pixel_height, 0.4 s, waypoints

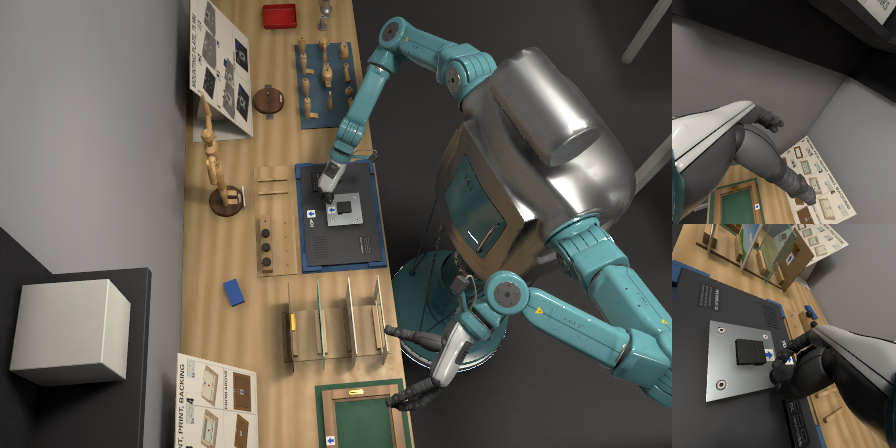R 22 1536 854, -1 100 -1, -60 -1 -80, 5, tips 5 32 124, 25 59 125, 6 45 69. L 119 982 224, -87 49 4, -1 -11 99, 96, tips 15 12 123, 21 -106 124, 4 -106 125. Base. Camera 1591, 2 90 44, 100 -3 0

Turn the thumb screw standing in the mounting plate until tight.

R329195054500500500495t515513495i492490496m500500499 L392365608500500500500
